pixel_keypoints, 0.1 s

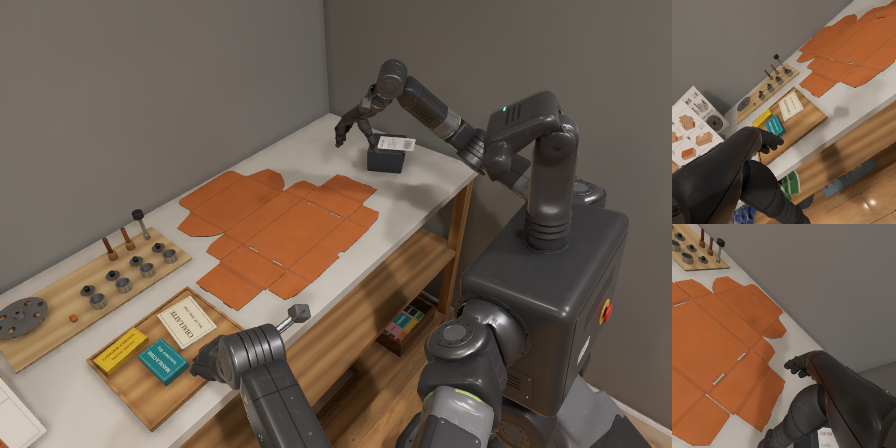R 58 -213 1240, 10 78 61, -84 -26 47, 96, tips 15 -12 123, 21 106 124, 4 106 125, -13 107 122, -28 104 102. L -167 266 770, 4 76 65, 74 41 -53, 96, tips 15 12 123, 21 -106 124, 4 -106 125, -13 -107 122, -28 -104 102. Base. Camera 1639, -5 -76 -64

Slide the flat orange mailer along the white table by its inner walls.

R517322500t500500500i500500500r500500500l500500500 L376653522412746521371687520 B500500500
